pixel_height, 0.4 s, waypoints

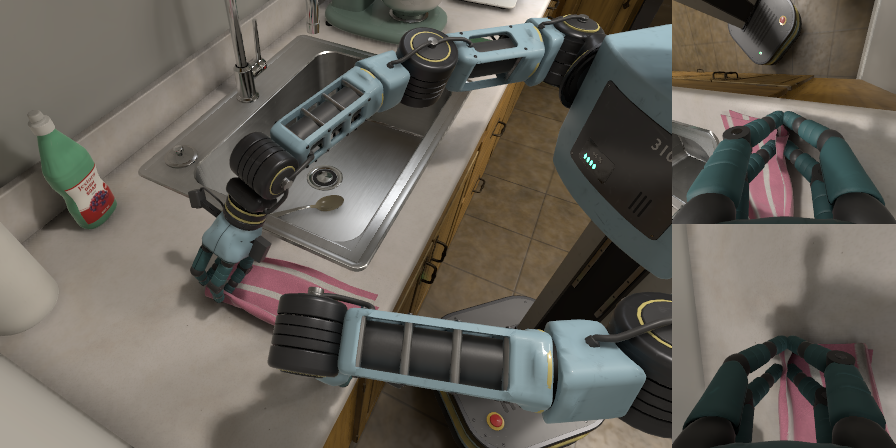R -188 575 354, -43 86 -28, 43 46 78, 0, tips 19 -2 130, 19 9 130, -19 8 133, -19 -8 133. L 12 583 250, 17 93 33, -45 37 -82, 0, tips 18 5 132, 19 -6 133, -19 -13 133, -19 3 132. Camera 775, 0 77 64, 100 0 0

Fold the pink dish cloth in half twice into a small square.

Rt500507497i500487494m500479490r500521490 L345349197t500508498i500495497m500500497r500507498
